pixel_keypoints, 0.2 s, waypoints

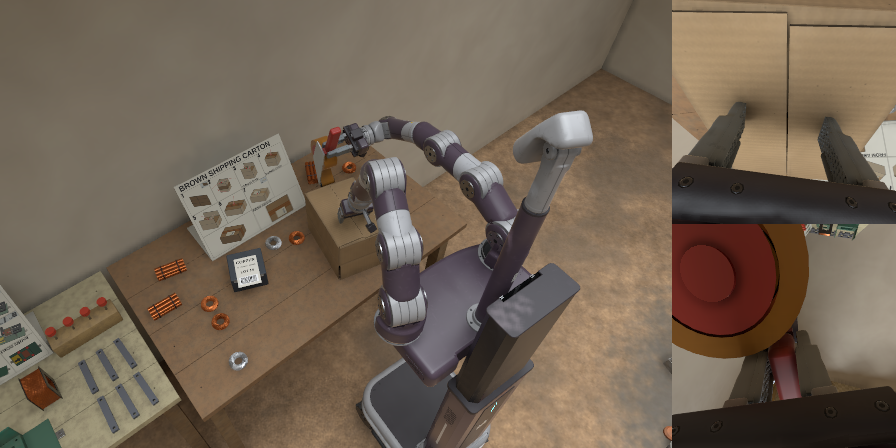R -24 -240 1632, -89 37 -26, 43 86 -26, 26. L 55 -27 1658, -10 29 95, -96 22 -17, 74. Base. Camera 1494, -1 -62 -78

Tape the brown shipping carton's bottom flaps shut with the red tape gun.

R523378512488389512494402513 L521470503501495502530484503 B500501500
